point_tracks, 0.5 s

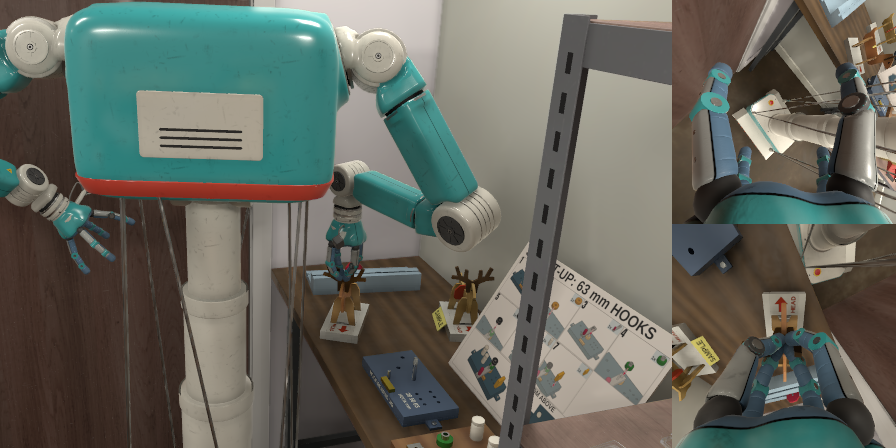R 18 108 1450, -4 94 33, -54 -30 78, 1, tips 0 -7 124, 11 0 123, 0 7 124, -8 0 124. L -508 48 1501, 63 60 49, 68 -74 3, 126, tips 0 73 123, 73 0 123, 0 -73 123, -73 0 123. Base. Camera 1519, 4 -94 -34
0: (346.1, 220.6, 1.410)
1: (346.1, 274.9, 1.442)
2: (340.6, 271.4, 1.459)
3: (0.000, -0.007, 0.124)
4: (0.011, 0.000, 0.123)
5: (0.000, 0.007, 0.124)
6: (-0.008, 0.000, 0.124)
10: (61.9, 211.8, 1.442)
11: (129.2, 220.4, 1.503)
12: (84.2, 268.8, 1.499)
13: (0.000, 0.073, 0.123)
14: (0.073, 0.000, 0.123)
15: (0.000, -0.073, 0.123)
16: (-0.073, 0.000, 0.123)
base: (0.000, 0.000, 0.000)

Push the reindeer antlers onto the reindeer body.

0: (346.7, 220.8, 1.411)
1: (346.6, 275.1, 1.443)
2: (341.4, 271.7, 1.459)
3: (0.000, -0.015, 0.120)
4: (0.016, 0.000, 0.119)
5: (0.000, 0.015, 0.119)
6: (-0.014, 0.000, 0.119)
10: (62.5, 211.6, 1.444)
11: (129.7, 220.2, 1.504)
12: (84.7, 268.6, 1.500)
